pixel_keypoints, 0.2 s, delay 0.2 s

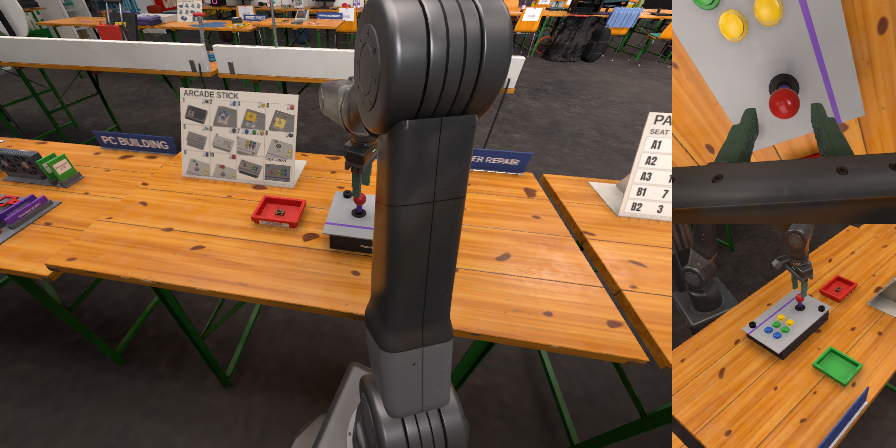R 65 -97 733, 0 74 67, -46 59 -66, 50. Base. Camera 569, 0 -74 -67

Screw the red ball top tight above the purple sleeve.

R549345391540403432546440372 B500500500
